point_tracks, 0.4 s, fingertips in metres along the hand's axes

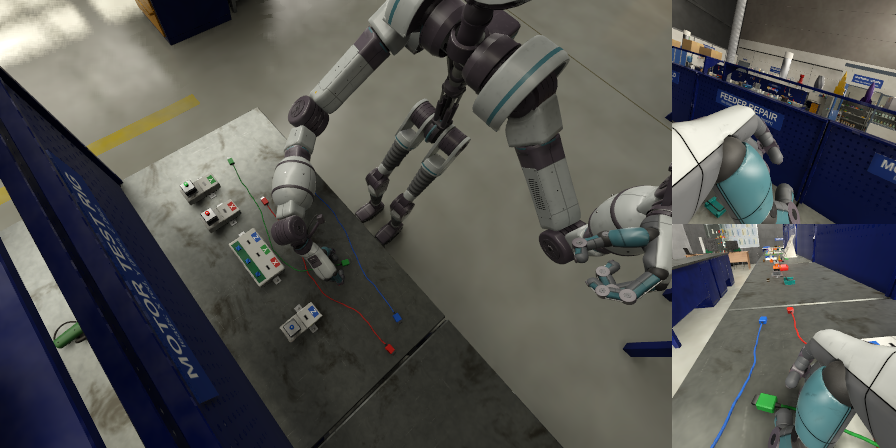R 10 149 1130, 45 16 88, 33 88 -33, 18, tips 24 31 133, 25 85 135, 8 55 92. L 445 88 581, -85 30 43, 3 -78 62, 17, tips 24 -32 133, 26 -85 135, 9 -55 93. Base. Camera 1969, 8 -38 -92
0: (321.5, 263.4, 1.024)
1: (336.1, 260.1, 1.136)
2: (339.7, 270.0, 1.123)
3 thumb: (0.024, 0.031, 0.133)
4 index: (0.025, 0.085, 0.135)
5 middle: (0.008, 0.055, 0.092)
10: (663.7, 254.0, 0.529)
11: (574.2, 262.4, 0.592)
12: (583.3, 280.3, 0.569)
13 thumb: (0.024, -0.032, 0.133)
14 index: (0.026, -0.085, 0.135)
15 middle: (0.009, -0.055, 0.093)
base: (0.000, 0.000, 0.000)

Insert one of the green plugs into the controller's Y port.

0: (322.2, 261.9, 1.037)
1: (336.6, 258.7, 1.149)
2: (340.2, 268.6, 1.136)
5 middle: (0.008, 0.055, 0.093)
10: (664.0, 253.8, 0.529)
11: (574.4, 262.2, 0.592)
12: (583.5, 280.2, 0.569)
13 thumb: (0.024, -0.031, 0.134)
14 index: (0.025, -0.084, 0.135)
15 middle: (0.009, -0.054, 0.093)
